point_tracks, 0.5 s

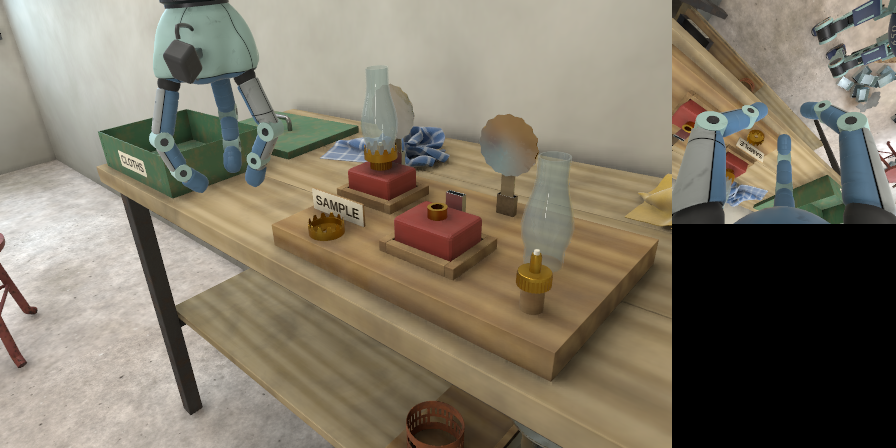R -106 -54 497, 8 89 44, -89 -14 44, 43, tips 0 -30 146, 26 15 147, -25 15 146. Base. Camera 370, -8 -89 -44
0: (202.8, 38.9, 0.444)
1: (253.4, 170.8, 0.483)
2: (202.1, 165.1, 0.511)
3: (0.000, -0.030, 0.146)
4: (0.026, 0.015, 0.147)
5: (-0.025, 0.015, 0.146)
base: (0.000, 0.000, 0.000)

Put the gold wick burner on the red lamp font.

0: (205.7, 39.2, 0.444)
1: (256.1, 171.0, 0.484)
2: (204.2, 165.2, 0.512)
3: (0.000, -0.030, 0.147)
5: (-0.026, 0.015, 0.147)
base: (0.079, -0.047, 0.002)
